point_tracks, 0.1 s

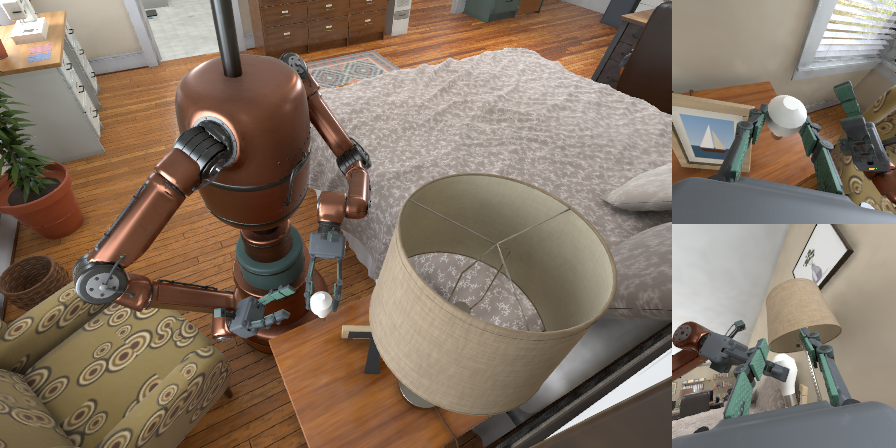R -133 201 883, 74 -39 -55, -12 73 -68, 58. L -37 208 917, -9 98 -19, -99 -8 10, 55. Camera 1079, 1 -68 -73
0: (254.1, 313.4, 0.949)
1: (286.2, 288.8, 0.909)
2: (279.5, 315.6, 0.857)
10: (325.6, 256.3, 0.940)
11: (307.3, 300.0, 0.921)
12: (335.1, 302.8, 0.914)

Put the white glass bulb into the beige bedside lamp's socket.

0: (254.0, 313.4, 0.949)
1: (286.2, 288.8, 0.909)
2: (279.4, 315.7, 0.857)
10: (325.3, 243.2, 0.884)
11: (309.0, 289.5, 0.866)
12: (330.5, 292.0, 0.860)
